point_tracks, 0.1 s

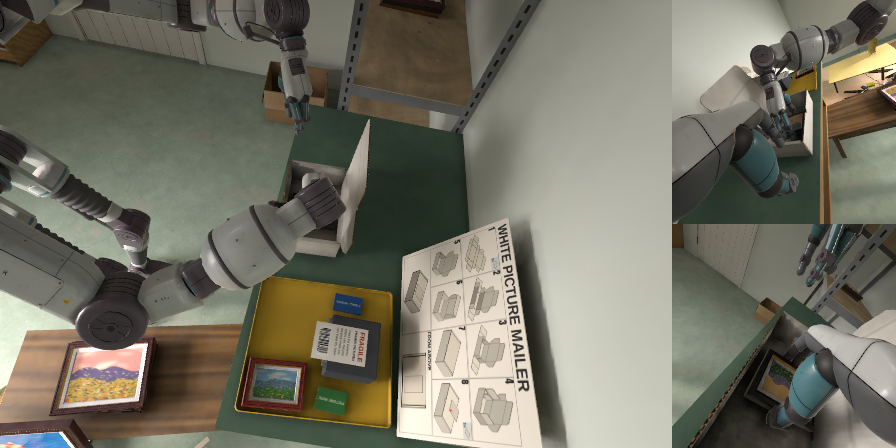R -72 -41 958, -13 48 87, 8 -87 49, 89, tips 20 5 154, 30 114 155, 6 115 154. L -113 -281 944, -9 57 82, -37 -78 50, 33, tips 22 -21 153, 22 -94 154, 8 -54 92. Base. Camera 1692, 12 -50 -86
0: (311.9, 182.9, 0.854)
1: (306.5, 225.5, 0.931)
2: (311.0, 191.8, 0.985)
3: (0.020, 0.005, 0.154)
4: (0.030, 0.114, 0.155)
5: (0.006, 0.115, 0.154)
10: (293.0, 78.7, 0.846)
11: (290.3, 112.8, 0.957)
12: (296.4, 125.1, 0.931)
13: (0.022, -0.021, 0.153)
14: (0.022, -0.094, 0.154)
15: (0.008, -0.054, 0.092)
base: (0.000, 0.000, 0.000)

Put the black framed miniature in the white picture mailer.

0: (311.4, 184.1, 0.859)
1: (306.4, 224.0, 0.940)
2: (310.4, 194.9, 0.987)
3: (0.020, 0.032, 0.153)
4: (0.030, 0.098, 0.156)
5: (0.007, 0.103, 0.153)
10: (292.9, 78.7, 0.846)
11: (290.3, 112.9, 0.957)
12: (296.3, 125.2, 0.931)
13: (0.021, -0.021, 0.153)
